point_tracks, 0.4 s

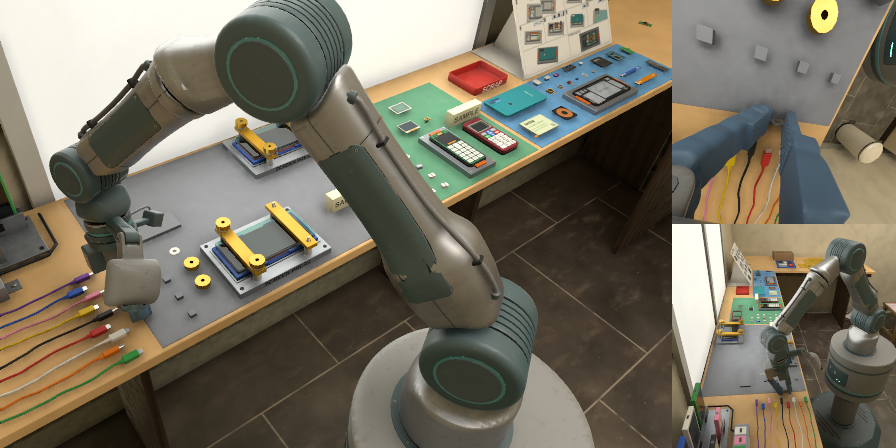R -310 135 921, 9 85 52, 61 36 -70, 18. Base. Camera 760, 6 -73 -68
0: (116.0, 245.4, 0.859)
1: (133.3, 303.5, 0.935)
2: (142.3, 314.7, 0.908)
base: (0.000, 0.000, 0.000)

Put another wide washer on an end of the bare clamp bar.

0: (116.3, 246.2, 0.861)
1: (134.2, 304.7, 0.935)
2: (142.2, 314.7, 0.911)
